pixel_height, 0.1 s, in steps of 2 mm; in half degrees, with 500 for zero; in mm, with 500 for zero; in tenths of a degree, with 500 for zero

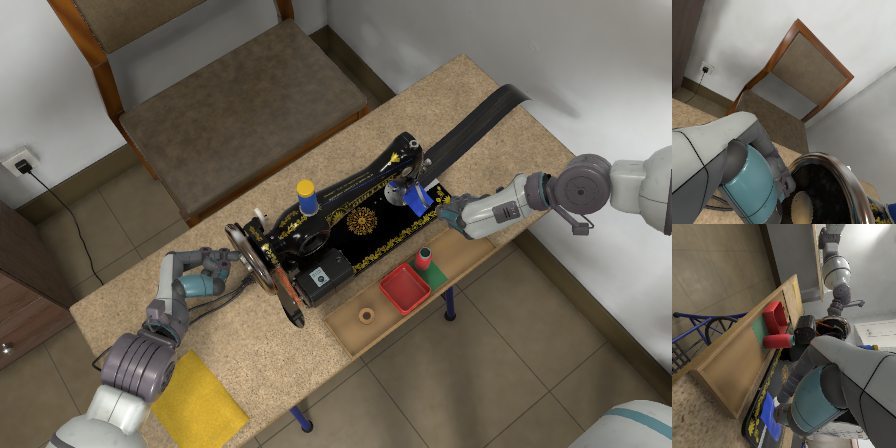R 189 970 466, -42 71 57, -82 -3 -57, 0, tips 21 46 153, 25 70 155, 9 55 92. L -216 915 349, 76 38 53, 64 -30 -71, 0, tips 30 -54 100, 28 -46 147, 8 -54 93. Base. Camera 1800, -3 91 41, 100 3 0

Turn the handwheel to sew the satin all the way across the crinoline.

R452205415500500500501t500500500i500500500m500500500 L251277433500499501500t500499499i499495502m500500500 B500500500
